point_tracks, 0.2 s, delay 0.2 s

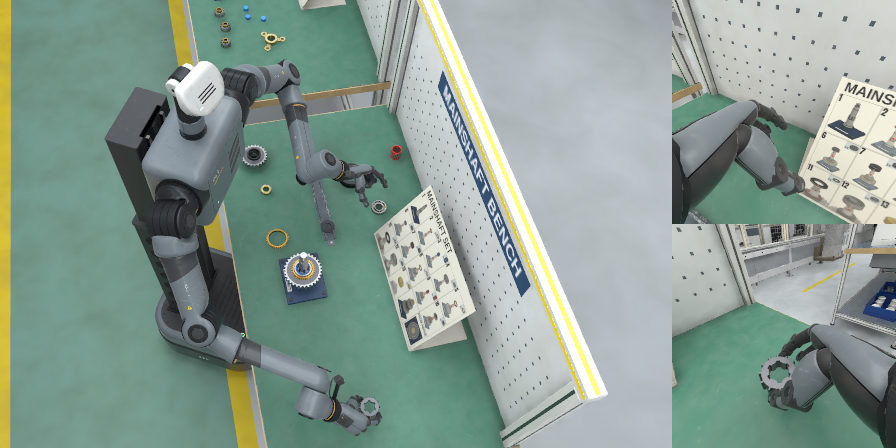R 91 529 1848, 41 -4 91, 65 71 -27, 31, tips 16 14 123, 26 78 124, 6 45 64, -14 42 56. L 120 -97 2039, 46 76 46, -57 65 -50, 52, tips 16 0 123, 28 -93 125, 6 -43 75, -13 -40 66. Base. Camera 1922, 6 -48 -87
0: (350.8, 421.2, 1.738)
1: (361.0, 401.0, 1.854)
2: (372.9, 414.9, 1.841)
3: (0.016, 0.014, 0.123)
4: (0.026, 0.078, 0.124)
5: (0.006, 0.045, 0.064)
6: (-0.014, 0.042, 0.056)
10: (356.2, 161.8, 1.984)
11: (366.9, 199.4, 2.022)
12: (379.2, 185.1, 2.057)
13: (0.016, 0.000, 0.123)
14: (0.028, -0.093, 0.125)
15: (0.006, -0.043, 0.075)
16: (-0.013, -0.040, 0.066)
base: (0.000, 0.000, 0.000)

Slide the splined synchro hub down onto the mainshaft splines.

0: (350.7, 420.9, 1.735)
1: (362.7, 402.6, 1.850)
2: (371.2, 412.5, 1.840)
3: (0.019, 0.033, 0.120)
4: (0.025, 0.059, 0.121)
5: (0.006, 0.045, 0.063)
6: (-0.013, 0.042, 0.056)
10: (356.4, 161.3, 1.981)
11: (367.0, 199.1, 2.019)
12: (379.5, 184.7, 2.055)
